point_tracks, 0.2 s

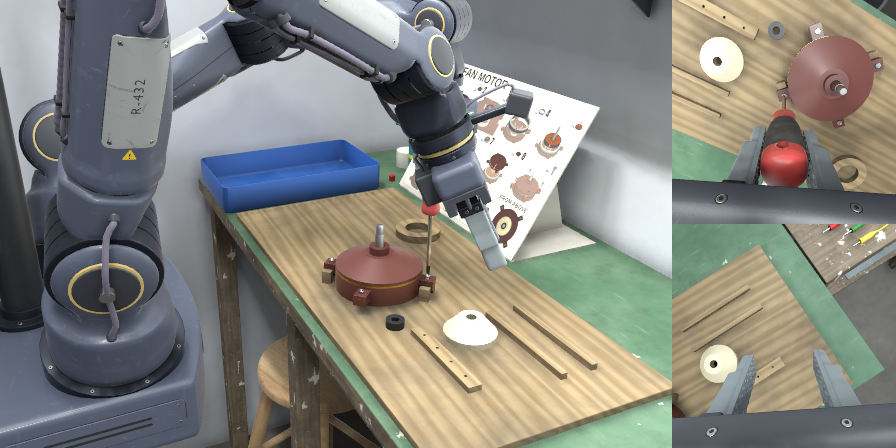R 175 24 789, 44 83 34, -8 41 -91, 52. L 143 -69 1028, 1 91 41, -71 -28 65, 33. Base. Camera 568, 0 -91 -41
0: (448.9, 152.4, 0.749)
1: (486.2, 231.0, 0.822)
2: (493.7, 259.0, 0.757)
10: (436.1, 95.7, 0.979)
11: (418.0, 172.0, 1.045)
12: (446.5, 180.5, 1.011)
base: (0.000, 0.000, 0.000)

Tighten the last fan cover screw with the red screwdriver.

0: (449.0, 152.5, 0.749)
1: (486.3, 231.2, 0.822)
2: (493.8, 259.1, 0.757)
10: (436.2, 95.1, 0.979)
11: (425.1, 175.1, 1.030)
12: (439.2, 176.3, 1.025)
